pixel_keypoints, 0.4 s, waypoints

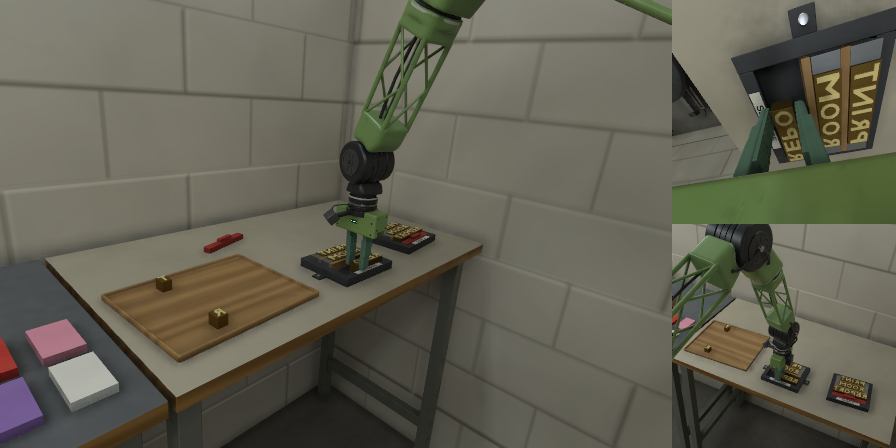R 47 97 948, -7 95 31, -73 -26 63, 28. Base. Camera 395, 8 -95 -30

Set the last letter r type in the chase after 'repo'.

R525477494530559491510548496 B500500500
